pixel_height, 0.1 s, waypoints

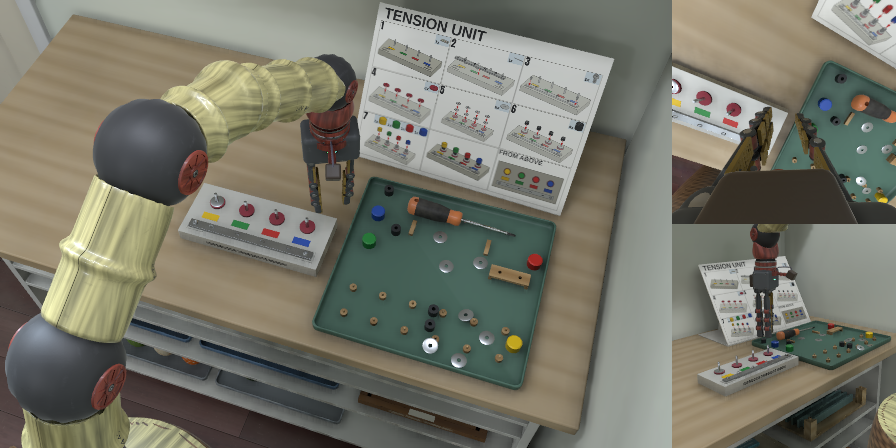R -35 1059 786, -1 100 0, 99 1 11, 37. Camera 1153, -2 83 56, 100 3 0

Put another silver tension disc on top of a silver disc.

R362198092500495498500
